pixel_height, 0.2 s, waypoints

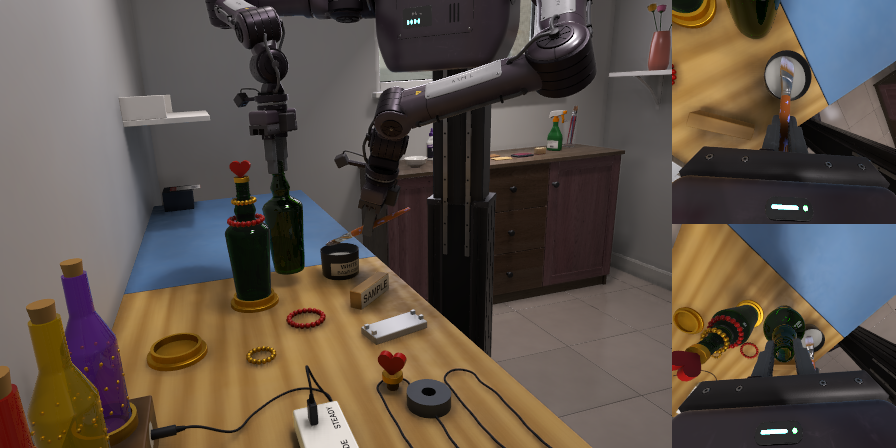R -135 163 1060, 0 100 0, 47 0 88, 26. L 55 307 1045, -21 94 29, 33 -21 92, 10. Base. Camera 429, -2 27 96, 100 6 0

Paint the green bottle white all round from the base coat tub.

R277165268500528500474 L366232108494503486490 B500500500
